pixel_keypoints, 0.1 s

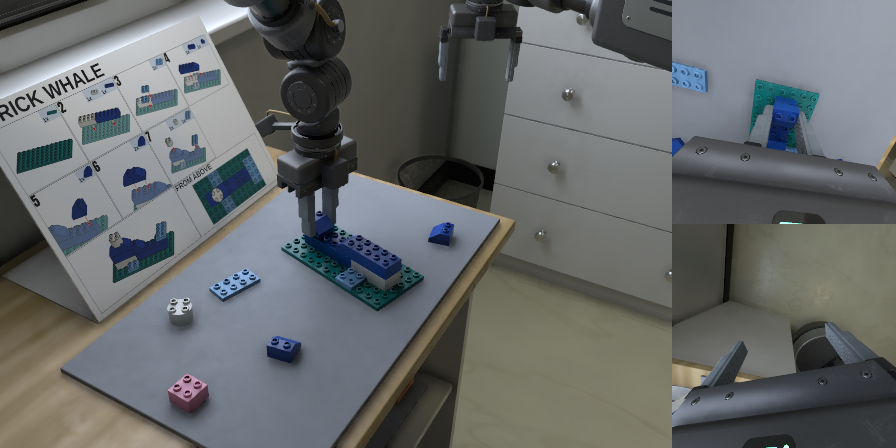R 255 -274 1307, 0 83 56, 100 1 -1, 110. L -25 -4 1043, 0 82 57, 71 -40 58, 31. Base. Camera 637, 0 -83 -56

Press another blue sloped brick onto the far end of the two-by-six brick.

R646177500 L481395505488499497477506514 B500500500
